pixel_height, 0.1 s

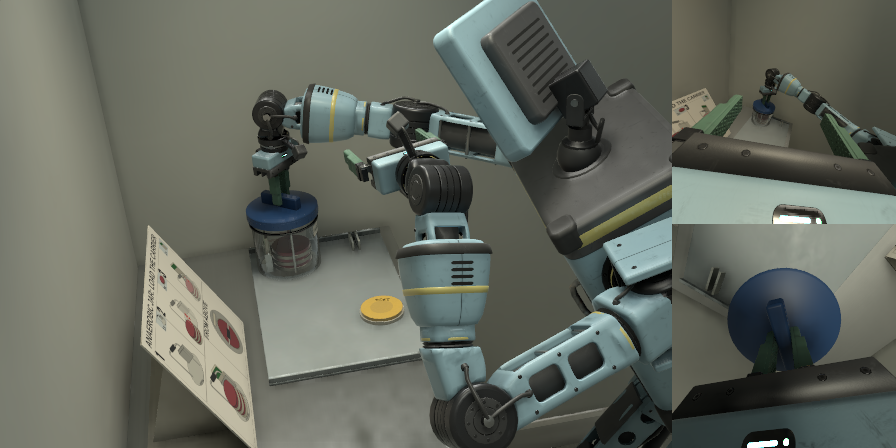R -212 916 1901, -1 100 1, -55 0 -83, 20. L 21 586 1360, -32 7 95, 94 -7 32, 110. Base. Camera 1098, -5 46 88, 100 10 0

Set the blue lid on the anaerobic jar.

R281198176500527499491 L384146512 B500500500
